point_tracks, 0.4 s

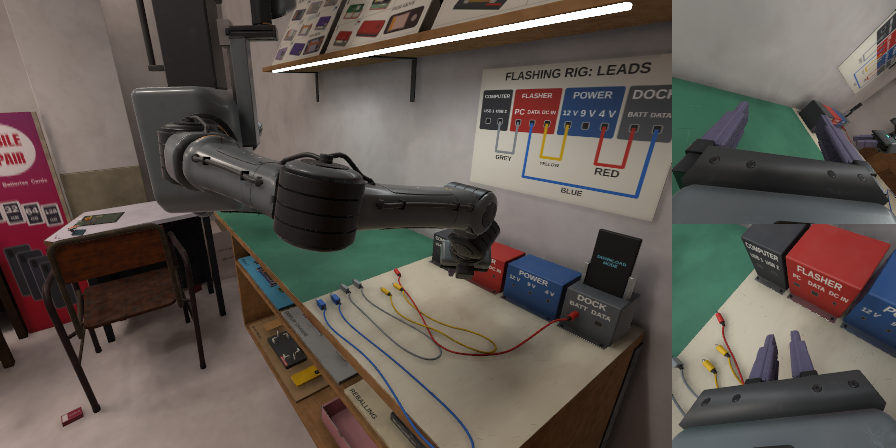R 288 108 793, 19 43 88, 97 6 -24, 21. L 78 -63 1204, 99 8 -9, -8 -13 -99, 94. Base. Camera 478, -3 -93 -36
0: (465.2, 250.8, 0.687)
1: (448.4, 268.3, 0.798)
2: (466.7, 269.9, 0.788)
10: (323.7, 202.9, 1.214)
11: (356.7, 202.5, 1.148)
12: (357.1, 208.2, 1.260)
base: (0.000, 0.000, 0.000)

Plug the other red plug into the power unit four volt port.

0: (431.7, 242.7, 0.744)
1: (411.9, 260.5, 0.853)
2: (426.7, 260.0, 0.853)
10: (323.6, 203.0, 1.214)
11: (356.6, 202.5, 1.148)
12: (357.0, 208.2, 1.260)
